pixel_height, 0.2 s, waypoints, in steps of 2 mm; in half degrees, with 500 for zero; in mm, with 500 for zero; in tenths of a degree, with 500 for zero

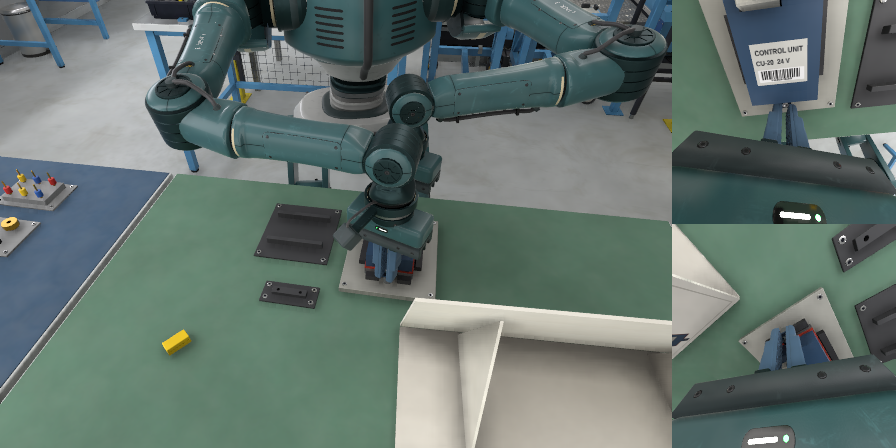R 60 507 434, 0 100 -1, -86 1 52, 8. L 94 507 573, 0 100 1, -86 -1 52, 8. Base. Camera 1400, -2 68 73, 100 3 0

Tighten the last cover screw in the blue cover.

R384269446500535500492 L399210447499535500492 B500500500
